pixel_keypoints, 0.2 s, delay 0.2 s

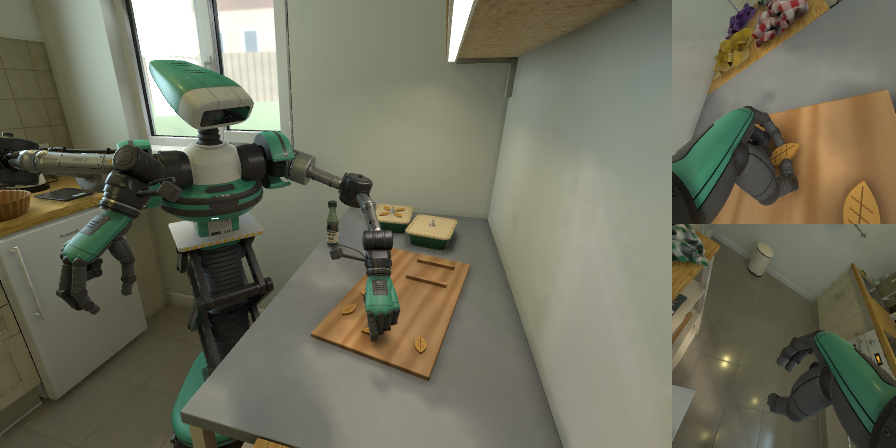R -373 118 557, 0 93 36, -51 31 -80, 40, tips 15 20 124, 24 74 125, 6 74 125, -10 40 66, -22 39 59. L 86 260 801, 0 93 36, 0 -36 93, 9, tips 18 -30 106, 18 -63 107, 6 -45 64, -10 -42 58, -22 -42 52. Base. Camera 540, 0 -93 -36

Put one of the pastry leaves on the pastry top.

R254505500291594496256618504t500500500m500500500r500500500l500500500 L539580488536642485537652493t499498499i501504499m500500500r500500500l500500500 B500500500
